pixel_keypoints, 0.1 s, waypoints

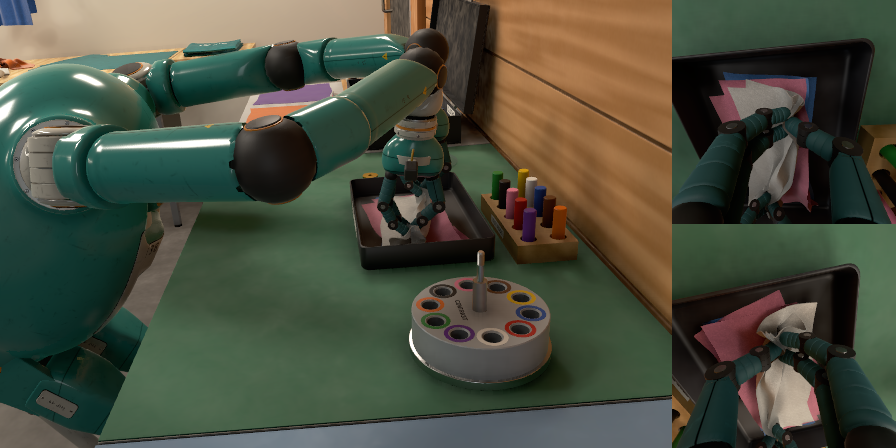R 111 4 954, -3 91 42, -99 -7 8, 0, tips 0 -11 143, 12 4 142, -12 0 146. L 148 -68 1097, 0 91 41, 100 4 -9, 0, tips 0 10 142, 12 -1 144, -12 -1 146. Base. Camera 433, -7 -91 -40

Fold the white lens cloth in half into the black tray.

R565376494569488494556488493t500520488i500490495m500478487 L580340496584438496573438495t500479488i500516491m500522487 B500500500
